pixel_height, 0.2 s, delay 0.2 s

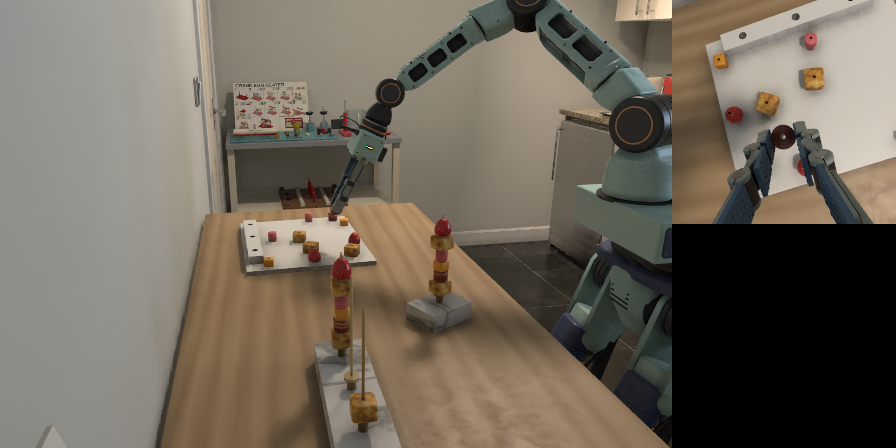R 2 374 1327, -43 90 -5, -13 -1 99, 25. Base. Camera 504, 0 31 95, 100 1 0

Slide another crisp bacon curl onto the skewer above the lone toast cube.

R340200162500500499499 B500500500
